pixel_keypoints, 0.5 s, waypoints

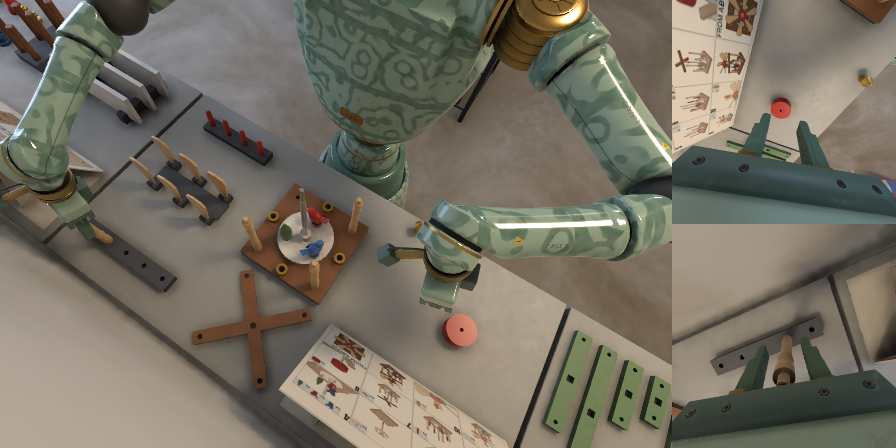R -526 3 751, -20 53 82, -73 -64 23, 45. L 176 112 618, 15 48 86, 36 -84 40, 38. Base. Camera 832, 5 -40 -92

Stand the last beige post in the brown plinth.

R221448499248505506244496492 L609556500 B500500500
